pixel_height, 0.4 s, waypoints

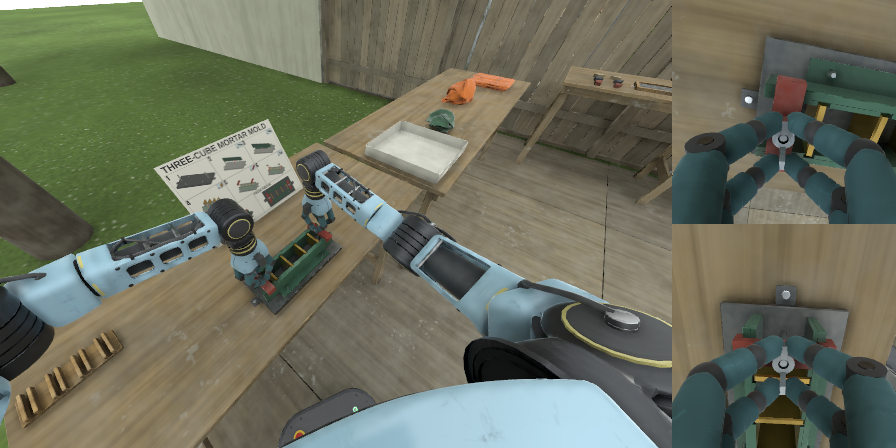R -55 544 480, 0 100 0, 81 0 -58, 0, tips 19 -7 130, 19 9 130, -19 7 131, -19 -9 131. L -207 544 298, 0 100 0, 50 0 87, 0, tips 19 9 130, 19 -7 130, -19 -10 130, -19 6 131. Base. Camera 641, 0 75 66, 100 0 0

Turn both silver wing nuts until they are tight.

R318224097500439499536t500481500i500519501m500520500r500481500 L257274099501440501535t500520500i500482500m500484500r500521499 B500500500
